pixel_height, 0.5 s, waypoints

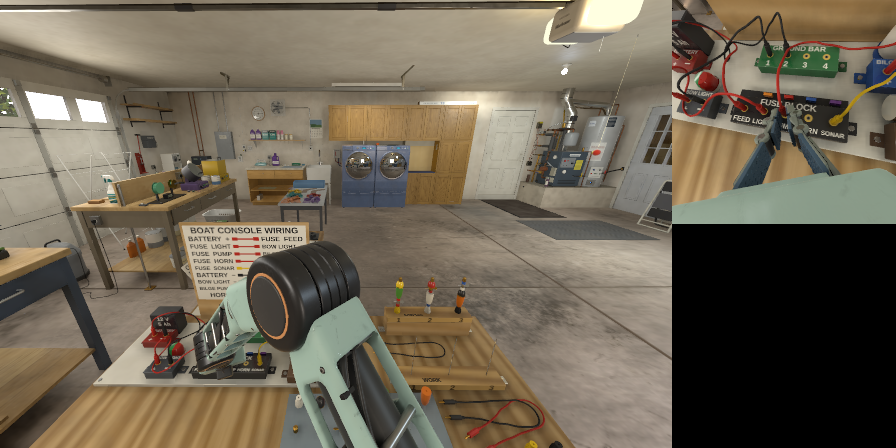R -309 609 525, -24 78 58, 92 0 39, 11. Base. Camera 682, 0 34 94, 100 0 0

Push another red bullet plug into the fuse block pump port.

R230361062498500499489
